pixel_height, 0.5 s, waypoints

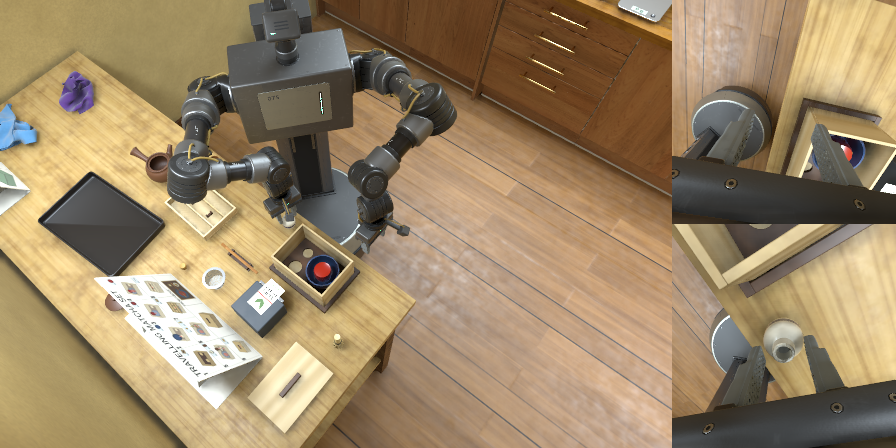R -229 1389 764, 0 100 -1, -82 0 -57, 42. L 47 1272 612, 1 100 0, -64 0 -77, 61. Base. Camera 1453, -4 88 47, 100 5 0

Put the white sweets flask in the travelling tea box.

R286215064500500500478 L373240181500500500499 B500500500
